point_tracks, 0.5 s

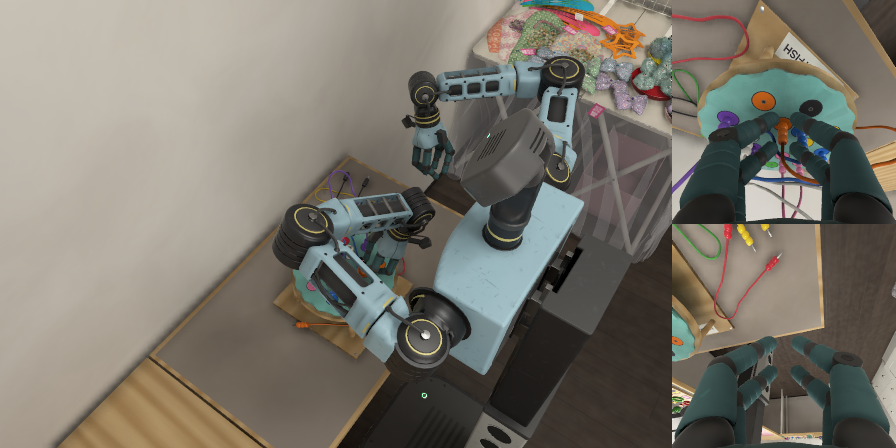R 248 -137 1543, 21 79 58, 78 -49 39, 14, tips 18 -15 131, 19 15 131, -19 15 131, -19 -15 131. L 91 94 1452, -34 58 74, 2 79 -61, 11, tips 19 14 131, 19 -13 131, -19 -14 131, -19 14 131. Base. Camera 1360, 0 -61 -79
0: (427.7, 126.5, 1.474)
1: (428.8, 171.6, 1.537)
2: (438.5, 165.4, 1.550)
3: (0.018, -0.015, 0.131)
4: (0.019, 0.015, 0.131)
5: (-0.019, 0.015, 0.131)
6: (-0.019, -0.015, 0.131)
10: (394.3, 234.0, 1.364)
11: (373.8, 268.1, 1.443)
12: (373.1, 257.4, 1.462)
13: (0.019, 0.014, 0.131)
14: (0.019, -0.013, 0.131)
15: (-0.019, -0.014, 0.131)
16: (-0.019, 0.014, 0.131)
base: (0.000, 0.000, 0.000)

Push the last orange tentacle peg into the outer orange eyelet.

0: (427.8, 126.6, 1.474)
1: (428.8, 171.7, 1.536)
2: (438.6, 165.4, 1.550)
5: (-0.019, 0.015, 0.130)
10: (412.0, 214.8, 1.311)
11: (396.9, 252.9, 1.393)
12: (395.8, 241.1, 1.413)
14: (0.019, -0.015, 0.131)
15: (-0.019, -0.015, 0.131)
16: (-0.019, 0.015, 0.131)
